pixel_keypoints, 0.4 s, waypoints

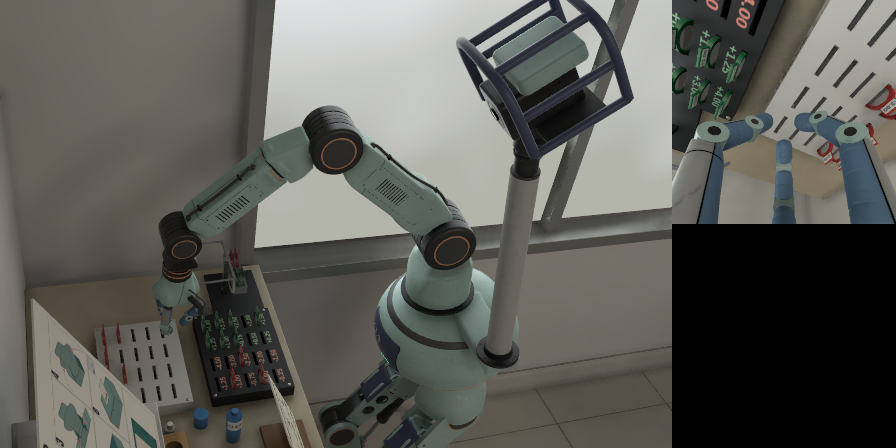R -347 207 1796, -18 73 66, -94 6 -33, 26, tips 0 -21 147, 18 11 146, -18 11 147. Base. Camera 1383, 12 -79 -60

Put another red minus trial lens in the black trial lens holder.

R290627459303688457277693456t500500500i500500500m500501499 B500500500
